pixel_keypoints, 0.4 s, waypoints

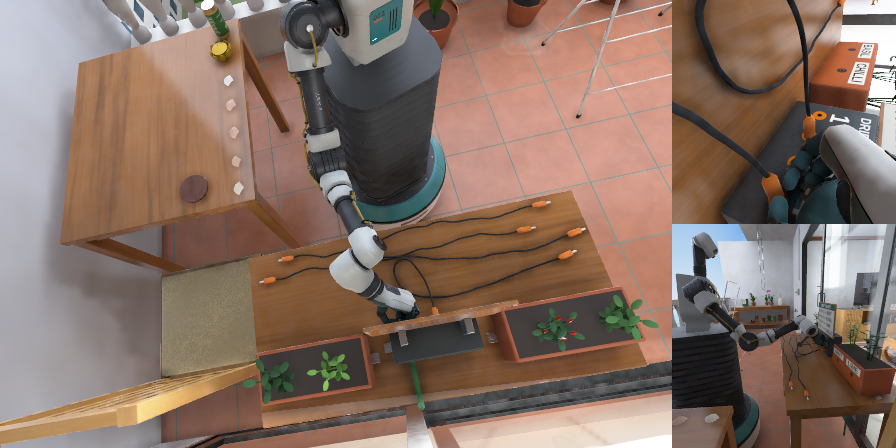R 163 257 920, 16 92 36, 98 -19 3, 2, tips 21 34 106, 19 57 106, 6 45 63, -10 44 55, -22 42 51. Base. Camera 1020, -17 -32 -93

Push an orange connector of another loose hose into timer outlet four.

R557589505560650505566649505t500510495i502490495m500500500r500500500l501499501 B500500500
